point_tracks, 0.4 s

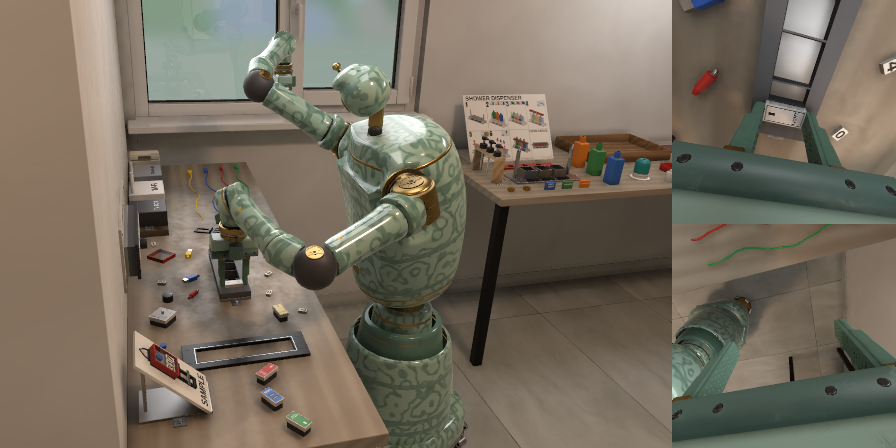R -185 -388 2098, -5 92 40, -29 -40 87, 110. L -251 138 1527, -7 91 40, 95 -6 30, 44. Base. Camera 789, 5 -92 -40
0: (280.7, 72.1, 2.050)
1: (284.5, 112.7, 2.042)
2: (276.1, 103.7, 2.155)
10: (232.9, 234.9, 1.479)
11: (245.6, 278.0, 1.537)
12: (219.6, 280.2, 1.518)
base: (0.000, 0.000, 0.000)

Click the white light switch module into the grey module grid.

0: (280.8, 72.0, 2.050)
1: (284.6, 112.7, 2.042)
2: (276.2, 103.6, 2.155)
10: (232.4, 234.6, 1.477)
11: (248.7, 277.4, 1.537)
12: (216.5, 280.3, 1.514)
